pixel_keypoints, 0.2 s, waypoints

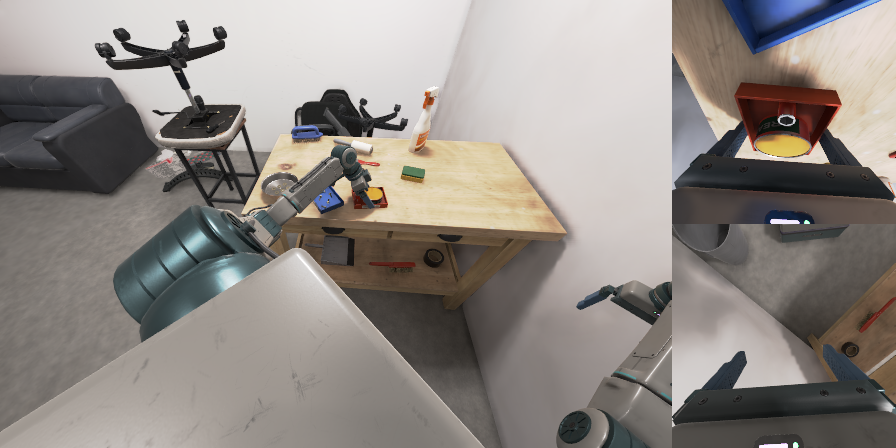R 668 240 540, 0 65 76, -64 -58 50, 110. L 130 -111 889, 50 55 67, -5 -76 65, 100. Camera 623, 0 -65 -76

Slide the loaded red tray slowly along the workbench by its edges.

R829619500810681500742617500 L521426499532444495536472504
